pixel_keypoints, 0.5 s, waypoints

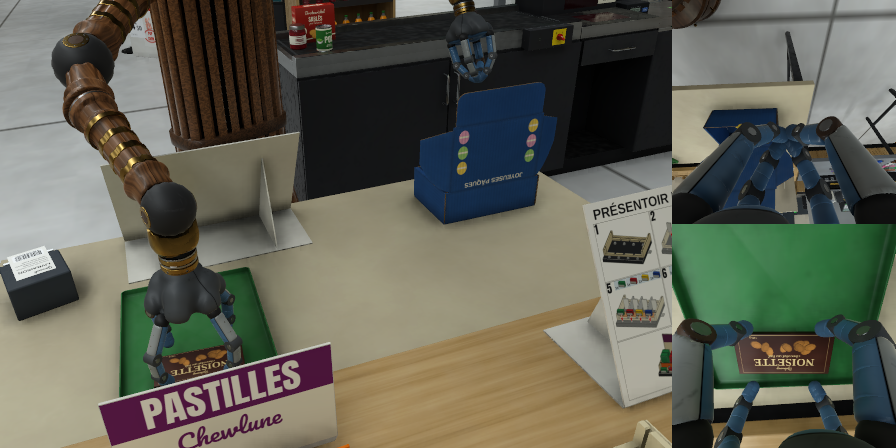R -241 223 1049, 4 87 49, 85 23 -47, 122, tips 0 -71 179, 71 0 179, 0 70 179, -71 0 179. L 404 -418 1722, 21 97 8, 50 -18 85, 4, tips 0 15 175, 6 3 174, -2 -8 174, -8 4 174. Base. Camera 735, -5 -87 -49

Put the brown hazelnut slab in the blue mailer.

R352616507332678507395720506t500500500i500500500m500500500r500500500 L631218500641281503637281498t500505501i505500502m502495503r496500502 B500500500
